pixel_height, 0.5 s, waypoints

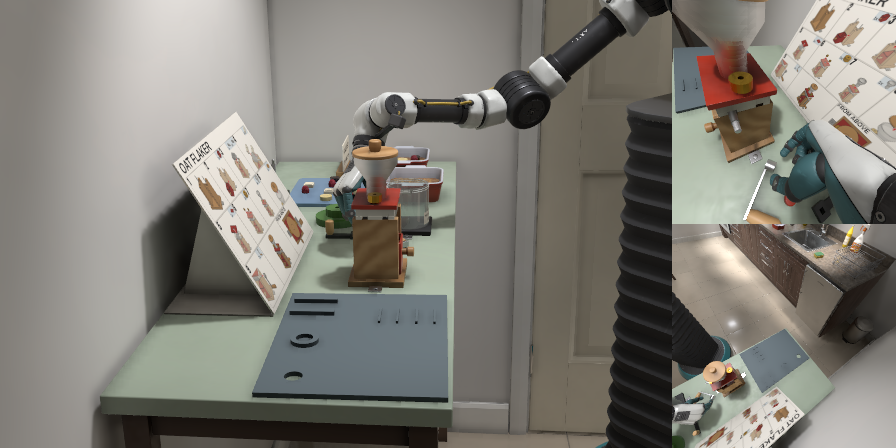R 46 548 1631, 31 91 -28, -82 11 -56, 16, tips 15 25 124, 15 69 125, 6 43 74, -10 40 66, -22 39 59. Base. Camera 609, -1 32 95, 100 4 0

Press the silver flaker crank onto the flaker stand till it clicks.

R365226057492502492501t500500500i500500500m500500499r500500500l500500500
